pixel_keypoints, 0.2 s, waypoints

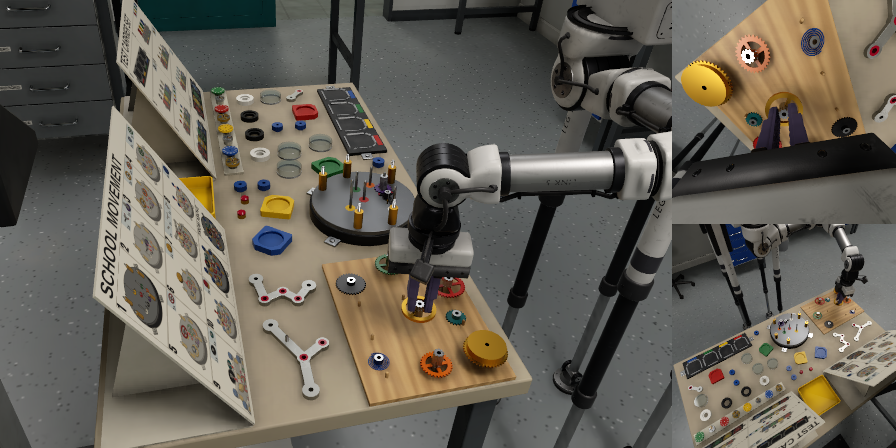R 125 115 904, -4 79 61, -100 -7 2, 13. Base. Camera 702, 4 -79 -61

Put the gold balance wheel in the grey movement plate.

R589477535584572532571570532 B500500500
